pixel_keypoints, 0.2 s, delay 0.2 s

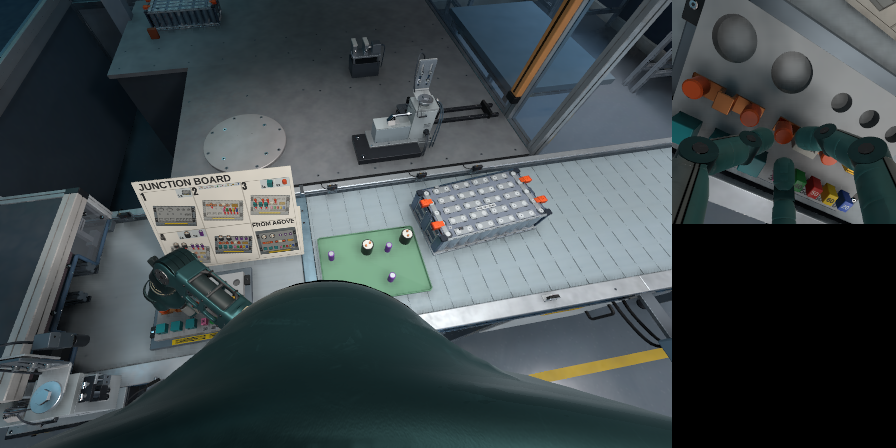R -397 214 772, 0 50 87, 99 -14 8, 21, tips 0 -19 152, 17 10 152, -16 9 152. Base. Camera 855, 0 -50 -87

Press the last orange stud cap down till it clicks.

R332594493349616495360613494t500507501i495497501m506496500
